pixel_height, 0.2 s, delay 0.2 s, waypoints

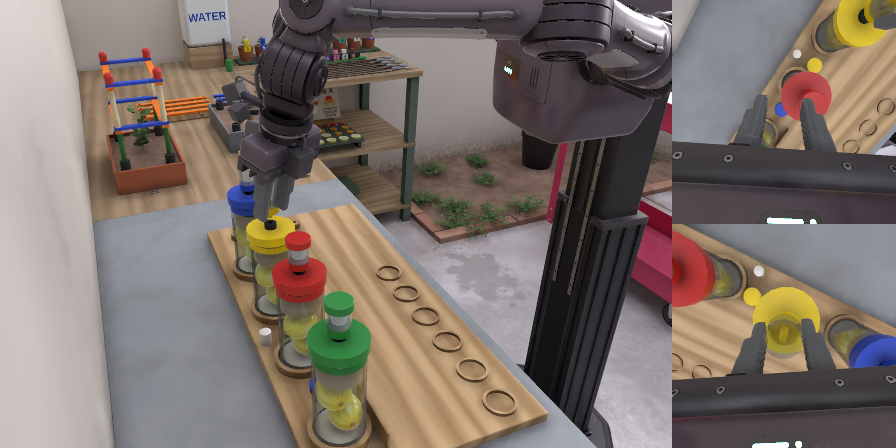R -118 462 913, -16 97 -20, -79 0 62, 33. L -94 393 745, -20 97 16, 61 0 79, 32. Base. Camera 727, 0 49 87, 100 1 0

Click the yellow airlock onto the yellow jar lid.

R268198259500501501488 L271205333 B500500500
